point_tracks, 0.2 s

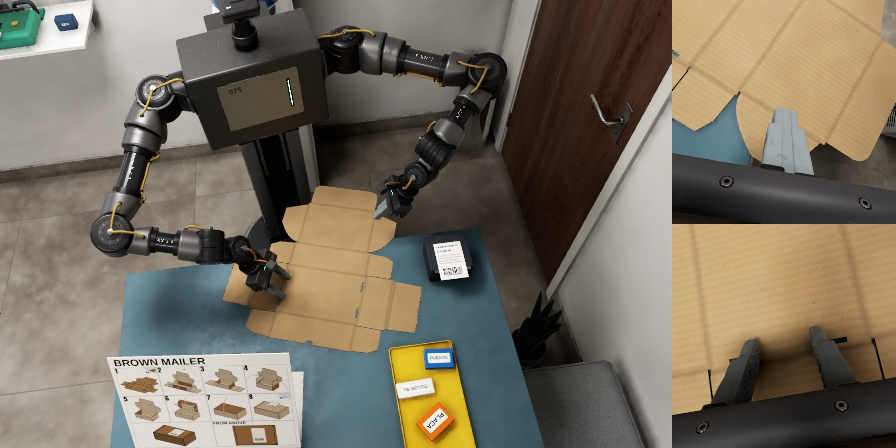R -151 178 1647, 59 52 61, -20 83 -51, 48. L 121 -27 1649, -51 53 68, -16 -83 54, 0. Base. Camera 1489, -7 -53 -84
0: (254.6, 264.8, 1.573)
1: (285.7, 274.2, 1.664)
2: (279.8, 295.1, 1.629)
10: (401.0, 190.2, 1.568)
11: (376.0, 211.0, 1.654)
12: (377.4, 216.7, 1.644)
base: (0.000, 0.000, 0.000)

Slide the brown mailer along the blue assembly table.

0: (250.4, 265.4, 1.572)
1: (280.7, 273.8, 1.665)
2: (277.8, 292.1, 1.634)
10: (401.2, 190.3, 1.568)
11: (376.2, 211.2, 1.654)
12: (377.5, 216.9, 1.644)
